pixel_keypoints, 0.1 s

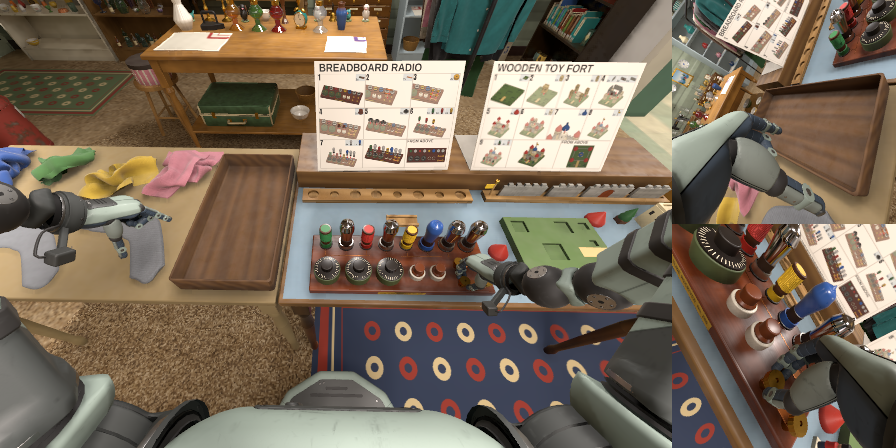R 320 139 628, -1 60 80, -27 -77 57, 17, tips 12 24 104, 20 54 105, 5 54 105, -9 36 47. L -376 22 505, 0 59 81, -52 69 -51, 61, tips 12 11 103, 13 -89 104, 5 -36 62, -9 -34 55. Base. Camera 1397, 1 -59 -80

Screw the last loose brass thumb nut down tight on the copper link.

R651547500629589507628576494t502517494i498489496m500493497r500500501 L266453501291539498329492504t500500500i500499500m500500500r500500500 B500500500
